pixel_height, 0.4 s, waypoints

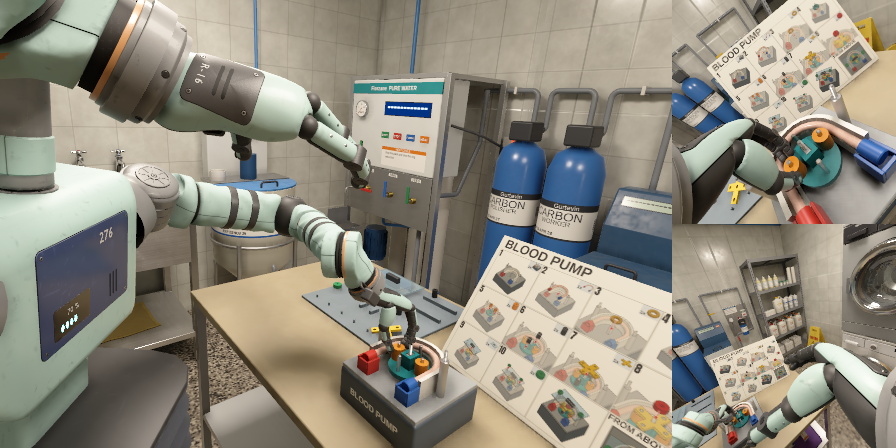R -27 41 318, 22 56 80, 96 4 -29, 81, tips 13 -10 103, 18 89 104, 3 90 105. L 131 399 622, 11 98 -14, -87 3 -49, 20, tips 12 -22 104, 20 -54 105, 6 -55 105. Base. Camera 516, 1 28 96, 100 -5 0

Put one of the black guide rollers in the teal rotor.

R298158475500500500500 L402306179499500501506t501502500i500496500m500497500 B500500500
